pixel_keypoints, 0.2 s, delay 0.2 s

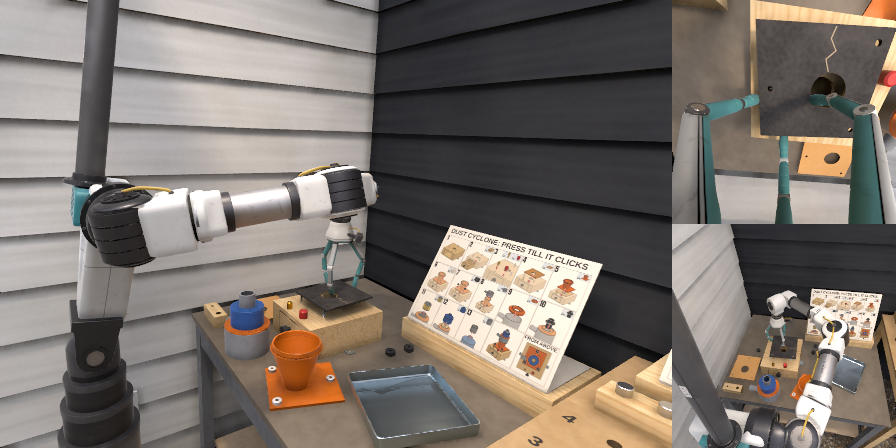R 5 188 1240, -4 97 22, -98 0 -18, 79, tips 0 -47 199, 40 24 199, -38 22 199. Base. Camera 579, 4 -98 -22

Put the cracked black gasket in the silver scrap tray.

R505523486517580485490581487t500508499i491492499m507497499 B500500500
